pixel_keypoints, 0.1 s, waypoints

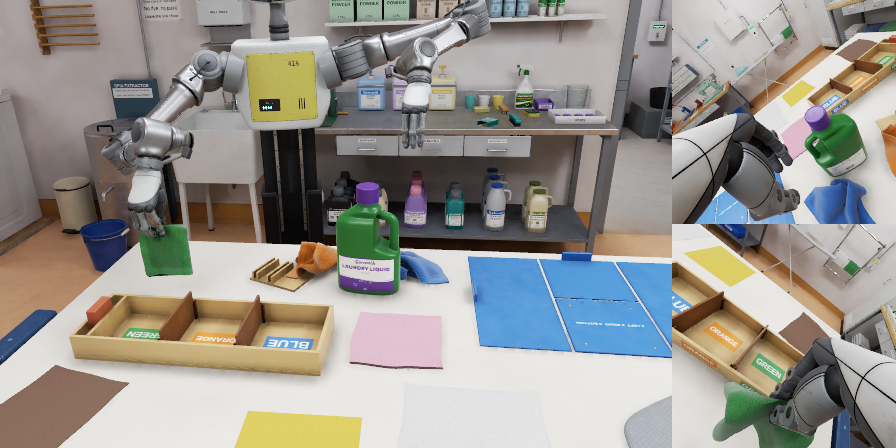R -433 17 1350, 6 84 55, -15 55 -82, 3, tips 16 34 136, 25 52 135, 6 55 137, -11 52 131. L 196 -220 1460, 4 92 39, 19 -39 90, 30, tips 15 -28 134, 25 -74 135, 7 -74 135, -11 -74 131. Base. Camera 746, -4 -92 -40

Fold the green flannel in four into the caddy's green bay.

R311445500324507498322512502t503527491i496488495m499490495r500501501 L573306500573371502572379497t500500500i500499500m500499500r500500500 B500500500
